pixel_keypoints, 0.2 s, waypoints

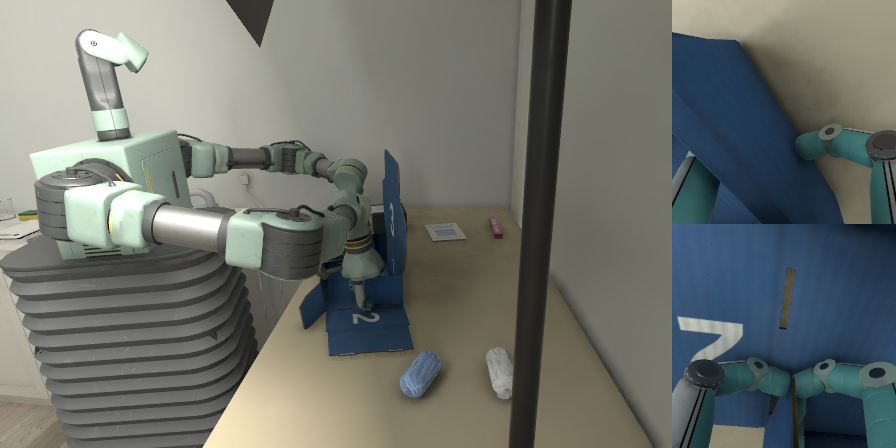R 81 192 961, 21 93 31, 37 -37 85, 3, tips 0 -2 127, 6 11 126, -7 13 126. L 59 98 1186, 8 96 28, -1 -28 96, 3, tips 0 18 131, 5 -3 135, -4 -3 135. Base. Camera 1273, -9 -94 -32

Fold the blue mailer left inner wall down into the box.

R525565504533637506535632500t500509496i494489494m504489495 L517490503519547508520553501t500497498i491506493m509506493 B500500500
